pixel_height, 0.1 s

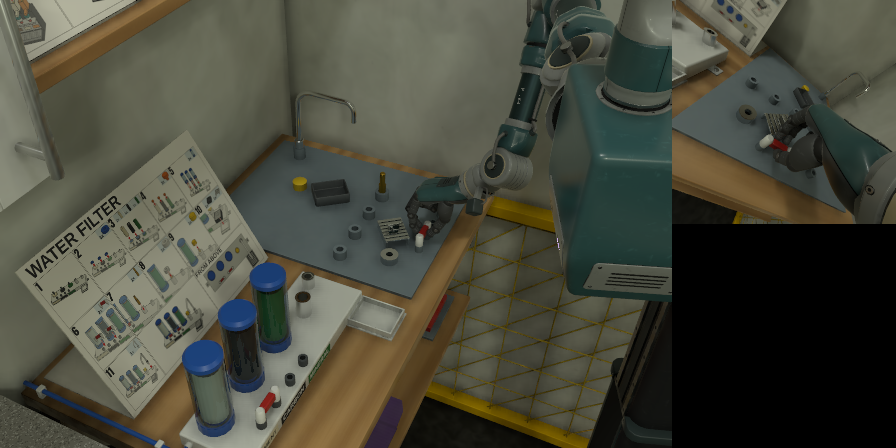R 162 912 1085, -16 99 7, -88 -17 45, 13, tips 15 34 125, 24 62 125, 7 62 125, -10 40 66, -21 39 60. Base. Camera 962, -1 64 77, 100 2 0

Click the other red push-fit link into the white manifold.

R424228048500501500487t500504500i500495500m500494500r500501499l500500500 B500500500
